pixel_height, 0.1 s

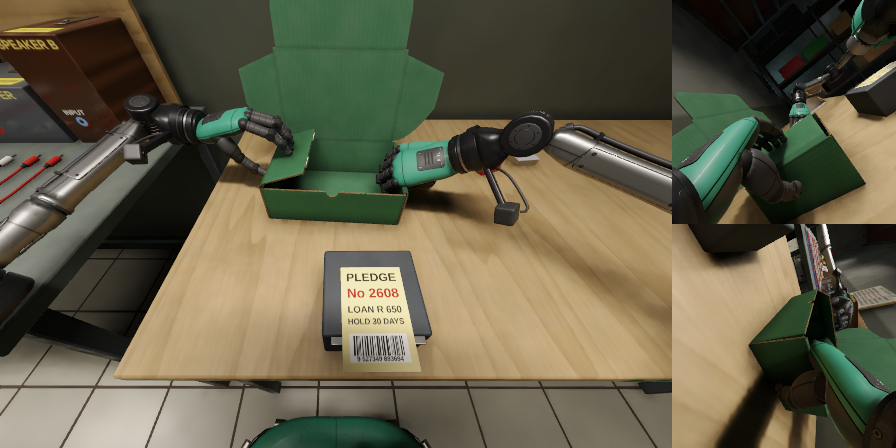R 127 309 360, -7 84 53, -100 -5 -6, 5, tips 14 41 123, 21 63 124, 4 61 124, -13 60 121, -27 63 109. L -119 249 375, 70 72 -4, -72 70 4, 62, tips 15 -8 124, 21 -86 125, 4 -86 125, -12 -86 122, -28 -88 109. Base. Head 0 30. Camera 333, 0 76 65, 100 0 0

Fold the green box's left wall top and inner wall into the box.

R394195003502499499495t503514495i500499499m500498499r500499500l500500500 L275161080500500501501t500499500i500500500m500499501r500500500l500500500
